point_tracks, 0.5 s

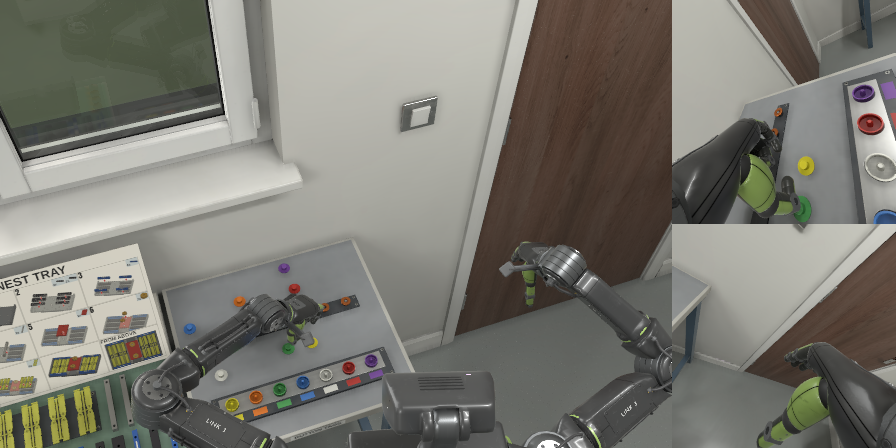R 410 121 1651, 0 62 78, -8 -78 62, 96, tips 15 -12 123, 21 106 124, 4 106 125, -13 107 122, -28 104 102. L -71 254 1790, 1 62 78, -62 61 -48, 22, tips 16 -21 106, 17 -73 107, 7 -44 74, -10 -40 66, -21 -39 59. Base. Camera 2406, 0 -62 -78
0: (533.7, 245.3, 1.558)
1: (528.6, 300.6, 1.615)
2: (516.3, 256.9, 1.687)
3: (0.015, -0.012, 0.123)
4: (0.021, 0.106, 0.124)
5: (0.004, 0.106, 0.125)
6: (-0.013, 0.107, 0.122)
7: (-0.028, 0.104, 0.102)
10: (302.9, 302.5, 1.696)
11: (299.3, 335.9, 1.780)
12: (310.6, 323.9, 1.800)
13: (0.016, -0.021, 0.106)
14: (0.017, -0.073, 0.107)
15: (0.007, -0.044, 0.074)
16: (-0.010, -0.040, 0.066)
17: (-0.021, -0.039, 0.059)
base: (0.000, 0.000, 0.000)

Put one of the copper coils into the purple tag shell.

0: (534.1, 245.3, 1.558)
1: (528.9, 300.5, 1.615)
2: (516.6, 256.8, 1.687)
10: (340.4, 271.7, 1.761)
11: (335.5, 306.0, 1.843)
12: (344.5, 293.7, 1.866)
14: (0.017, -0.073, 0.108)
17: (-0.021, -0.040, 0.059)
